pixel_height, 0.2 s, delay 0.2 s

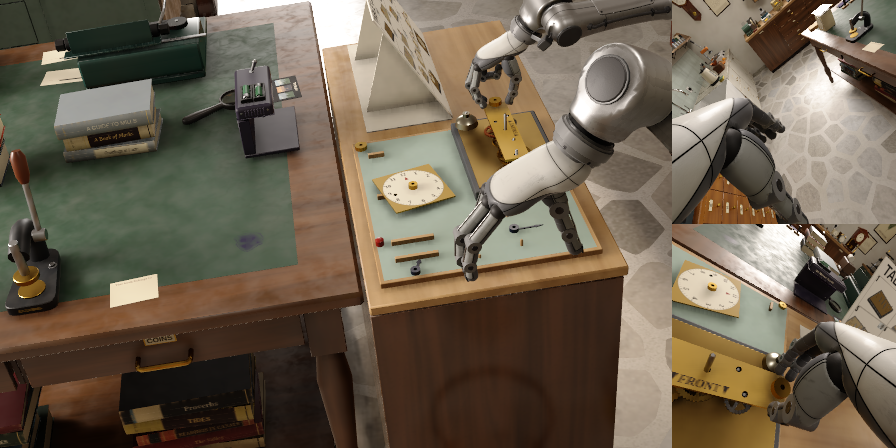R 194 1074 1786, 2 100 0, -98 2 18, 35, tips 14 25 134, 26 76 135, 7 77 135, -11 44 69. L 119 737 891, 0 100 0, 100 0 10, 104, tips 9 10 133, 25 -112 135, 6 -113 135, -11 -113 131. Base. Camera 1172, -8 60 79, 99 13 0

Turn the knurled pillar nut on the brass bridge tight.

R494097101499409501499t500500500i500500500m500500500r500500502 L519248435500500500500 B500500500
